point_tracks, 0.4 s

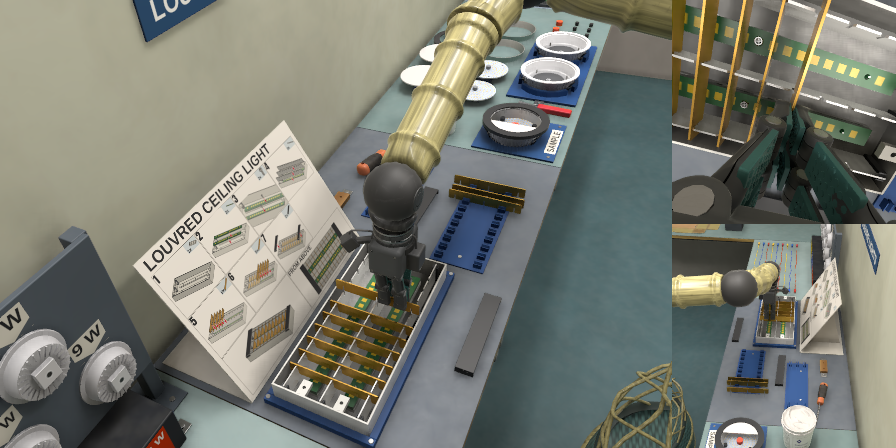R 100 125 969, 7 75 66, 45 -61 65, 1. Camera 812, -8 -75 -66
0: (392.4, 245.3, 0.890)
1: (390.3, 299.5, 0.963)
2: (394.9, 291.1, 0.976)

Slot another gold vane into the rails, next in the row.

0: (392.7, 257.3, 0.908)
1: (390.8, 309.4, 0.981)
2: (395.2, 301.4, 0.994)
